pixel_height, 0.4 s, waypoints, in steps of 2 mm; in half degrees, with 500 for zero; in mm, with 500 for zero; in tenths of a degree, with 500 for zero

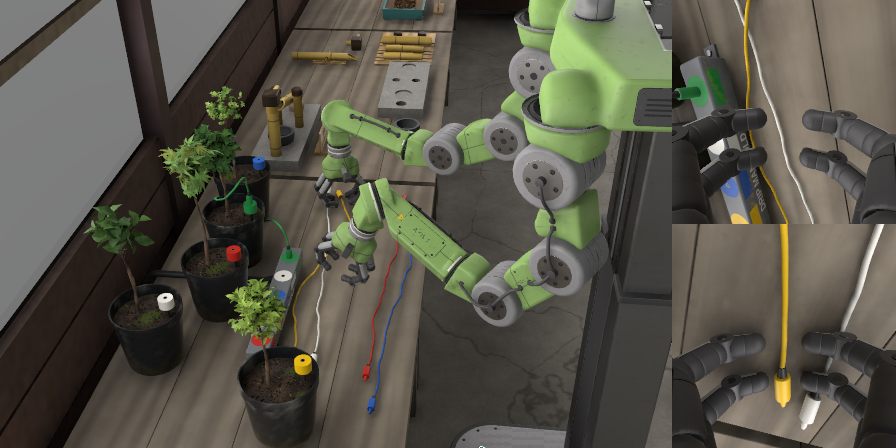R -32 1152 1796, 0 100 0, -97 0 -25, 26, tips 19 -21 130, 18 21 130, -18 21 130, -18 -21 130. L -39 1090 1427, -35 89 29, 82 44 -38, 26, tips 18 21 131, 18 -21 130, -18 -22 131, -18 21 131. Base. Camera 1969, -2 56 83, 100 4 0

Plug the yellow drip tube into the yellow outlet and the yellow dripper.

R341202408500501500489t500506500i500493500m500494500r500507500 L338269439500500500501t500500500i500500500m500500500r500500500 B500500500
